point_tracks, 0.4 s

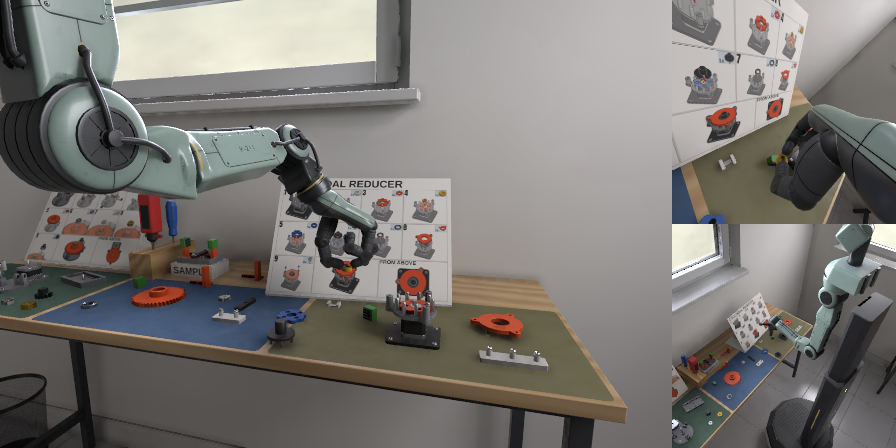R 25 90 761, 0 99 17, 97 -4 23, 5, tips 22 38 129, 24 70 131, 8 54 76, -14 52 68. Base. Camera 1096, -1 -99 -17
0: (347.9, 207.9, 0.741)
1: (341.3, 269.3, 0.758)
2: (353.7, 268.5, 0.764)
3: (0.022, 0.038, 0.129)
4: (0.024, 0.070, 0.131)
5: (0.008, 0.054, 0.076)
6: (-0.014, 0.052, 0.068)
base: (0.000, 0.000, 0.000)

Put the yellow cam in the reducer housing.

0: (370.0, 210.0, 0.710)
1: (364.1, 273.5, 0.731)
2: (374.8, 273.6, 0.729)
3: (0.023, 0.043, 0.127)
4: (0.025, 0.066, 0.129)
